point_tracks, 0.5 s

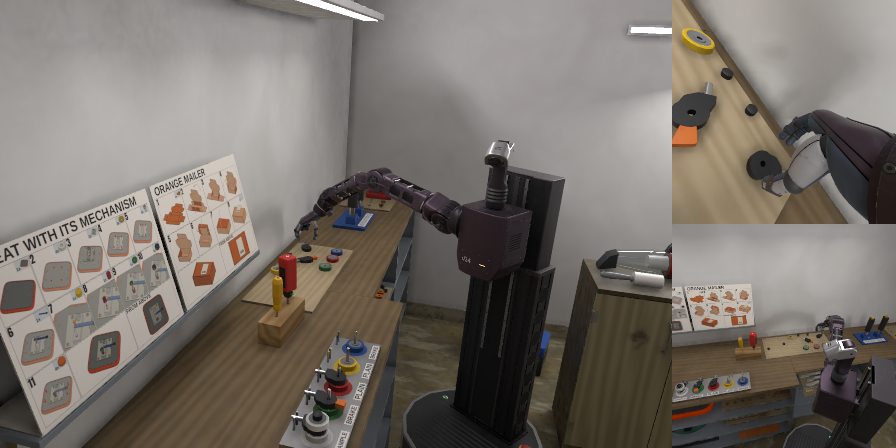R -122 57 2183, -4 94 33, -100 -2 -7, 52, tips 12 7 104, 20 72 105, 5 72 105, -8 34 55, -18 33 50. Base. Camera 817, 4 -95 -32
0: (306.5, 209.2, 2.143)
1: (314.4, 236.7, 2.185)
2: (297.2, 236.4, 2.180)
3: (0.012, 0.007, 0.104)
4: (0.020, 0.072, 0.105)
5: (0.005, 0.072, 0.105)
6: (-0.008, 0.034, 0.055)
7: (-0.018, 0.033, 0.050)
base: (0.000, 0.000, 0.000)

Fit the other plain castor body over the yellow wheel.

0: (306.7, 217.3, 2.154)
1: (313.3, 244.6, 2.195)
2: (298.5, 244.3, 2.190)
3: (0.012, 0.012, 0.104)
4: (0.020, 0.067, 0.105)
5: (0.005, 0.067, 0.105)
